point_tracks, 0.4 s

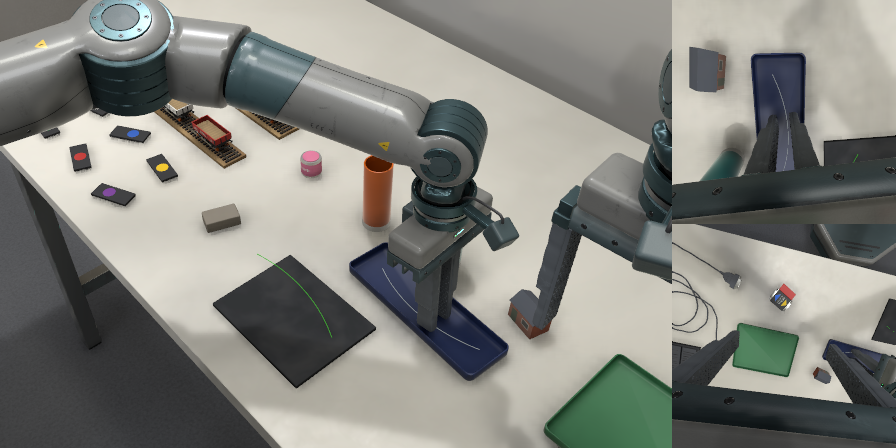R 231 108 596, 0 72 69, -72 -48 50, 128. L 122 110 916, 4 74 67, -70 50 -51, 17. Camera 737, -1 -72 -69
0: (665.9, 253.2, 0.513)
1: (709.8, 411.8, 0.559)
2: (541.7, 307.1, 0.634)
10: (438.9, 242.0, 0.836)
11: (423.7, 320.3, 0.907)
12: (442.7, 303.7, 0.925)

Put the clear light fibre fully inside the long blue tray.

0: (665.7, 253.3, 0.513)
1: (709.8, 411.8, 0.559)
2: (541.6, 307.2, 0.634)
10: (444.8, 197.8, 0.790)
11: (419.2, 291.5, 0.852)
12: (456.4, 260.2, 0.888)
